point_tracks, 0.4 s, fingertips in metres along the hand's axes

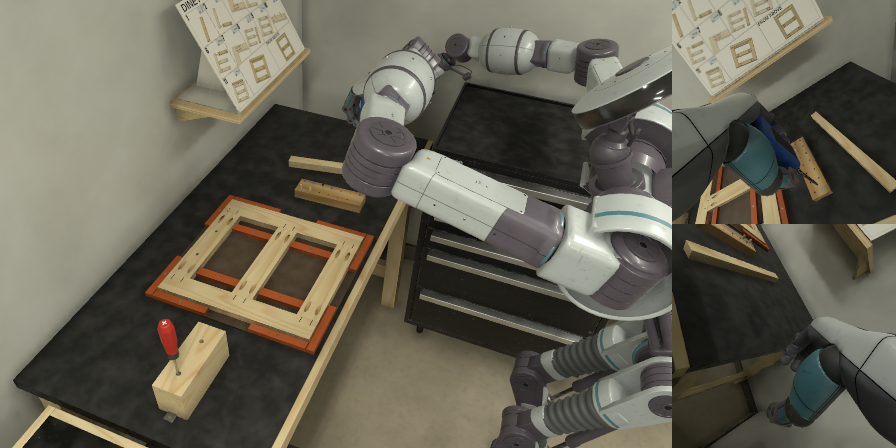R 272 -430 2107, -18 59 79, -95 11 -30, 65, tips 21 15 153, 30 100 155, 6 100 155. L 89 -282 1617, -4 72 69, 93 28 -24, 35, tips 23 -30 153, 29 -86 155, 7 -85 153. Base. Camera 1154, 3 -75 -66
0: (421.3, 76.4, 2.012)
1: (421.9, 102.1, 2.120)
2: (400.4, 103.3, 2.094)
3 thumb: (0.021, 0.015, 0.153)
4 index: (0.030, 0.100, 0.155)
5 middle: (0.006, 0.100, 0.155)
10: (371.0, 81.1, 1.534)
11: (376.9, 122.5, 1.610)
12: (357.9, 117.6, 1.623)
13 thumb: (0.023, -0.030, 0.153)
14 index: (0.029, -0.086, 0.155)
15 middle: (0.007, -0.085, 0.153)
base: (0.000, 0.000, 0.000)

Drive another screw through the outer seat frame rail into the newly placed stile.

0: (421.3, 76.6, 2.013)
1: (422.0, 102.3, 2.120)
2: (400.4, 103.4, 2.094)
5 middle: (0.006, 0.101, 0.155)
10: (367.2, 95.9, 1.564)
11: (370.6, 135.2, 1.642)
12: (357.1, 131.5, 1.652)
13 thumb: (0.023, -0.068, 0.140)
14 index: (0.029, -0.063, 0.148)
15 middle: (0.007, -0.069, 0.147)
